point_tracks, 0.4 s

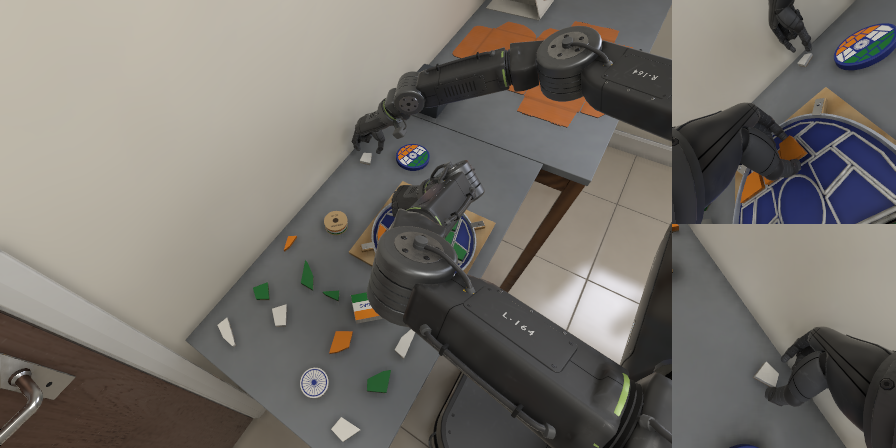R 84 -197 981, 10 55 83, -95 -19 23, 26, tips 12 13 104, 13 66 105, 5 37 62, -8 34 55, -18 33 50. L 166 -25 865, 9 55 83, 83 42 -37, 18, tips 12 -18 104, 12 -60 105, 5 -37 61, -8 -34 54, -18 -32 50. Base. Camera 757, -9 -55 -83
0: (366.0, 111.3, 0.881)
1: (375.9, 149.0, 0.976)
2: (358.7, 146.5, 0.987)
3: (0.012, 0.013, 0.104)
4: (0.013, 0.066, 0.105)
5: (0.005, 0.037, 0.062)
6: (-0.008, 0.034, 0.055)
7: (-0.018, 0.033, 0.050)
10: (410.9, 178.6, 0.765)
11: (414.5, 215.5, 0.858)
12: (399.7, 208.7, 0.872)
13: (0.012, -0.018, 0.104)
14: (0.012, -0.060, 0.105)
15: (0.005, -0.037, 0.061)
16: (-0.008, -0.034, 0.054)
17: (-0.018, -0.032, 0.050)
base: (0.000, 0.000, 0.000)

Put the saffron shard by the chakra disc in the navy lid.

0: (365.8, 111.6, 0.880)
1: (375.7, 149.3, 0.974)
2: (358.6, 146.9, 0.985)
5: (0.005, 0.037, 0.061)
10: (410.7, 179.0, 0.764)
11: (413.5, 215.6, 0.858)
12: (400.2, 209.5, 0.870)
13: (0.012, -0.020, 0.104)
14: (0.013, -0.057, 0.105)
17: (-0.018, -0.032, 0.049)
